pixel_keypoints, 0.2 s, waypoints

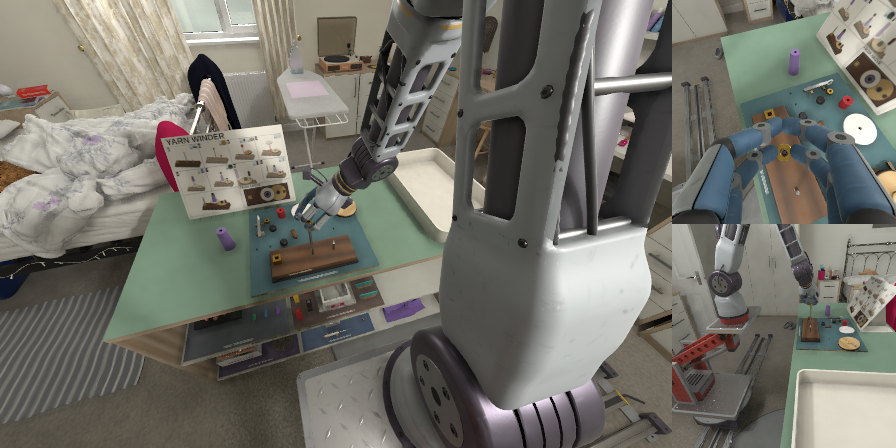R -86 -17 605, -66 47 59, 7 -74 67, 0, tips 18 -7 143, 18 5 142, -18 14 146, -18 -15 146. Base. Head -16 47. Camera 1420, 0 -68 -74

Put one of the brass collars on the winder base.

R497459519467500510469488520t500493503i500509504m500497499r500503499 B500500500
